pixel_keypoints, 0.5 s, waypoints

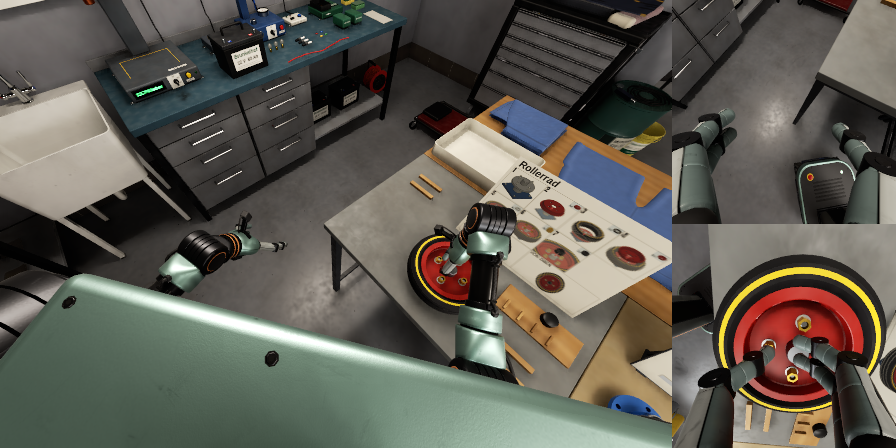R 319 115 713, 0 51 86, 62 -67 40, 19, tips 0 -19 145, 12 18 147, -12 18 147. L -211 39 730, 25 -8 97, 92 34 -21, 107, tips 0 63 145, 12 -61 147, -12 -62 147. Base. Camera 797, 0 -51 -86

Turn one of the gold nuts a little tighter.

R628547493614583489605561500t500500500i500500499m500500500 L403527500446529501411508499t500500500i500500500m500500500 B500500500
